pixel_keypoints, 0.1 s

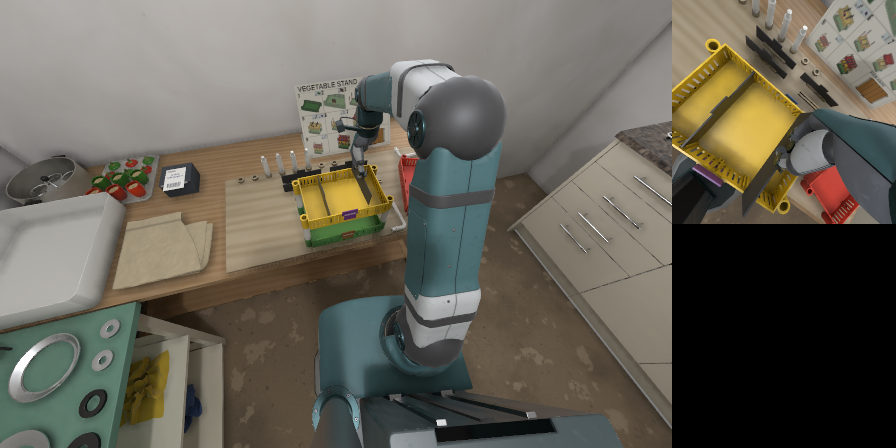R 80 -147 724, 14 95 29, -16 -27 95, 0, tips 20 54 115, 21 42 64, 5 42 113. Base. Head -4 58. Camera 766, 0 -54 -84

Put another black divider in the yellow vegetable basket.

R520369504525430504523429504t491502499i500499501m500499499 B500500500
